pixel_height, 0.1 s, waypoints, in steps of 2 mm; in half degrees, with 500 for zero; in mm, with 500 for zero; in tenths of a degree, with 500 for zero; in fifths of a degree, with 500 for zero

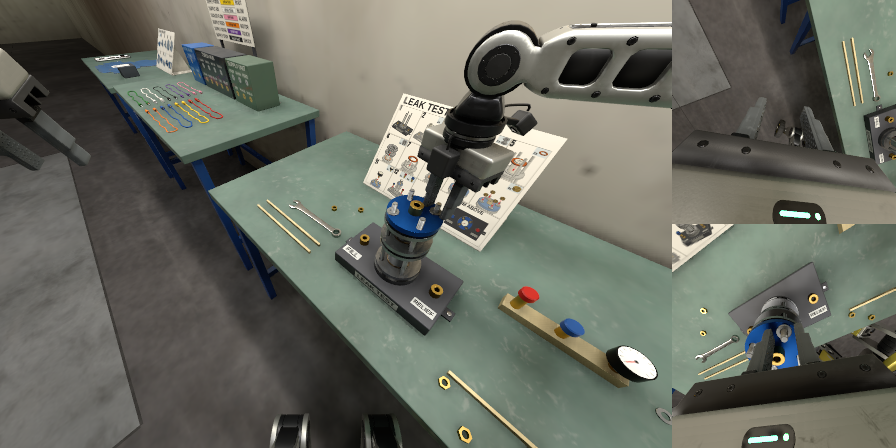R 179 259 296, 1 100 0, 48 -1 -88, 29. L -392 159 283, -5 96 27, 98 0 20, 49. Base. Head 0 46. Camera 1280, 0 72 70, 100 0 0

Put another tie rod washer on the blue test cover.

R453185530501499500510 L052156561500501500500 B500500500 E504500
